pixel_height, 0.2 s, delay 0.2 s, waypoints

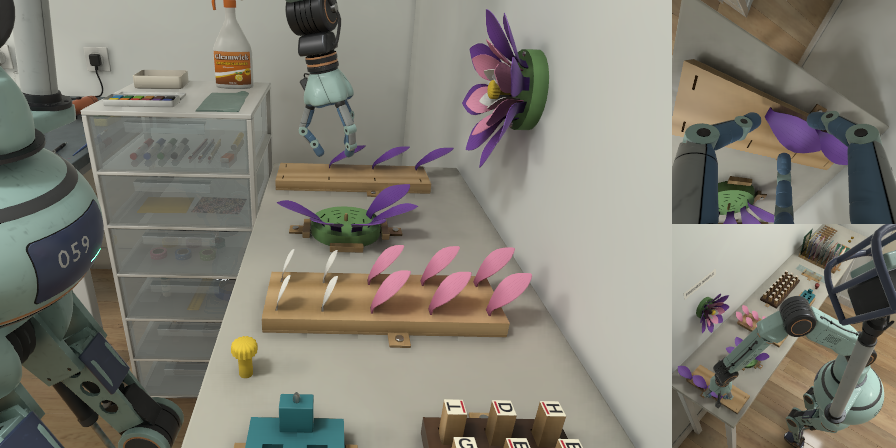R 13 301 964, 21 98 0, 98 -21 1, 60, tips 0 -38 146, 33 19 147, -32 19 147. Base. Camera 365, 1 44 90, 100 -3 0

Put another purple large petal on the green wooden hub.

R338150054500500500490t500505500i496498500m505497500 B500500500
